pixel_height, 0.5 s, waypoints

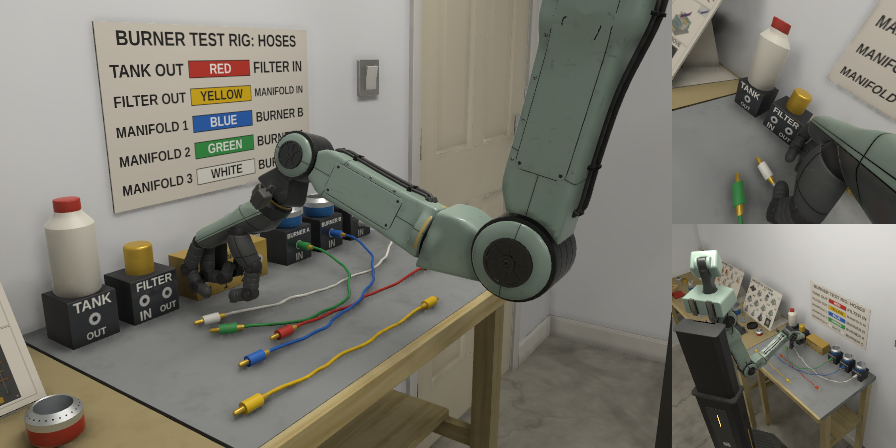R -186 355 903, -8 99 -14, -90 -2 43, 19, tips 22 30 129, 23 83 130, 8 53 89, -13 48 80. Base. Camera 383, -1 25 97, 100 2 0

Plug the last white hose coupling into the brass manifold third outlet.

R212319004501491500501t500500500i499501500m500500500r500500500 B500500500
